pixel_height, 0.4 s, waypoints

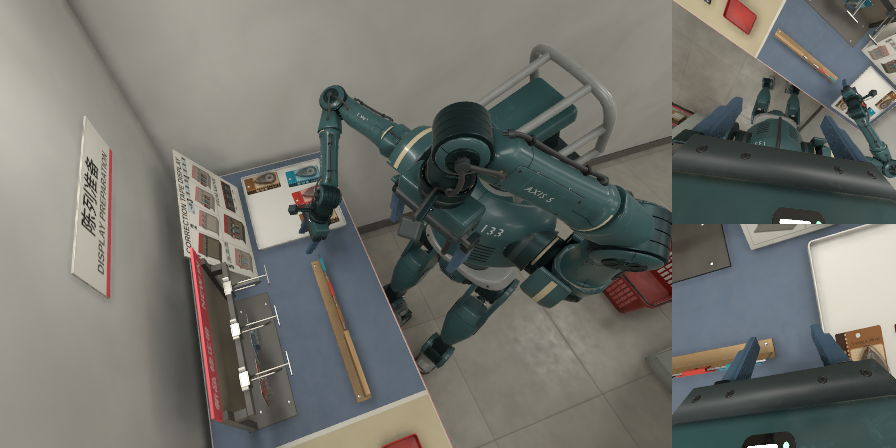R -110 1009 600, -38 91 -16, -33 2 94, 72. L 133 483 290, 0 100 0, -64 0 77, 110. Base. Camera 1106, -1 84 55, 100 1 0

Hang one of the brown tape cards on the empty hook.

R320207077516497466500 L423237623 B500500500
